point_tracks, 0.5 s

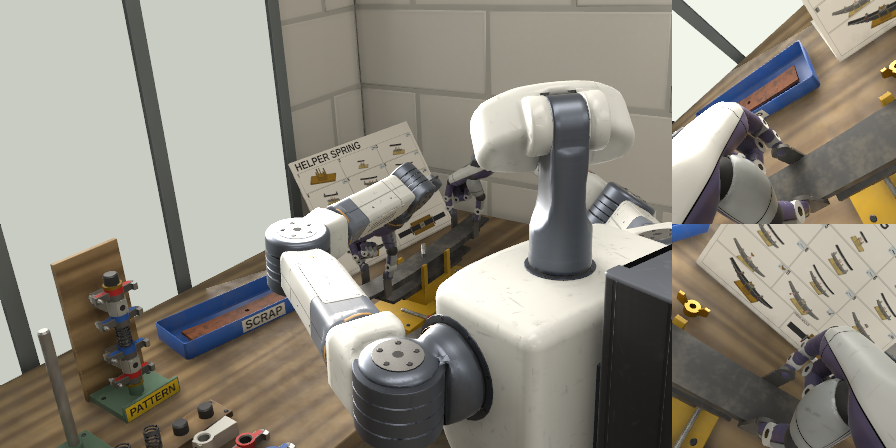R 295 -24 1716, 9 92 39, -75 -19 63, 31, tips 16 16 124, 16 79 125, 6 45 63, -10 43 56, -22 42 50. L 79 90 1495, 8 92 38, 75 19 -63, 32, tips 14 -15 124, 14 -78 125, 6 -45 63, -10 -43 56, -22 -42 51. Base. Camera 1598, -9 -92 -38
0: (462.9, 162.6, 1.670)
1: (473.6, 214.5, 1.700)
2: (454.4, 210.4, 1.732)
3: (0.016, 0.016, 0.124)
4: (0.016, 0.079, 0.125)
5: (0.006, 0.045, 0.063)
6: (-0.010, 0.043, 0.056)
7: (-0.022, 0.042, 0.050)
10: (370.9, 212.1, 1.449)
11: (385.2, 271.0, 1.478)
12: (364.7, 265.0, 1.511)
13: (0.014, -0.015, 0.124)
14: (0.014, -0.078, 0.125)
15: (0.006, -0.045, 0.063)
16: (-0.010, -0.043, 0.056)
17: (-0.022, -0.042, 0.051)
base: (0.000, 0.000, 0.000)

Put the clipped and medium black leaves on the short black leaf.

0: (463.4, 165.8, 1.669)
1: (471.0, 217.0, 1.704)
2: (457.6, 214.0, 1.727)
3: (0.021, 0.058, 0.110)
4: (0.021, 0.035, 0.109)
5: (0.006, 0.044, 0.063)
10: (371.6, 216.4, 1.449)
11: (382.9, 274.3, 1.483)
12: (368.2, 269.9, 1.506)
13: (0.020, -0.057, 0.110)
14: (0.021, -0.037, 0.111)
16: (-0.010, -0.044, 0.055)
